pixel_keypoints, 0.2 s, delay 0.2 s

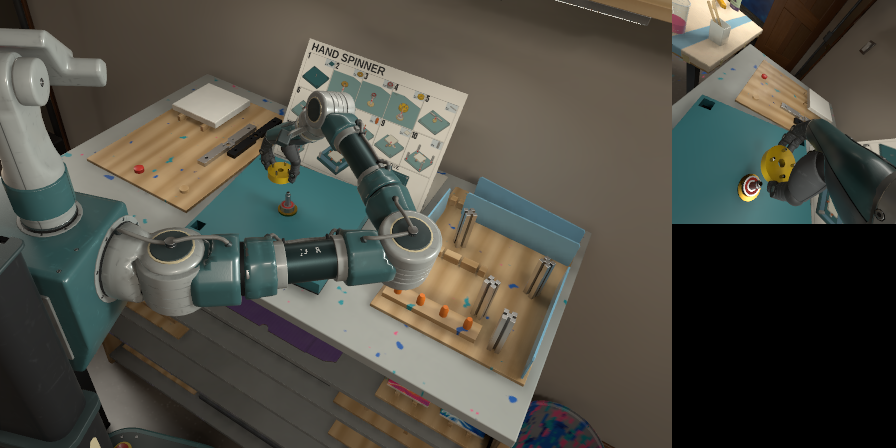R -118 -116 1169, -10 71 69, -75 -51 42, 47, tips 15 15 124, 24 78 126, 6 76 125, -10 43 56, -22 42 51. Base. Camera 1708, 9 -72 -68

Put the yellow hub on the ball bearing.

R455370501461448503445430498t501518497i499491499m500489497r500500500l500500500 B500500500
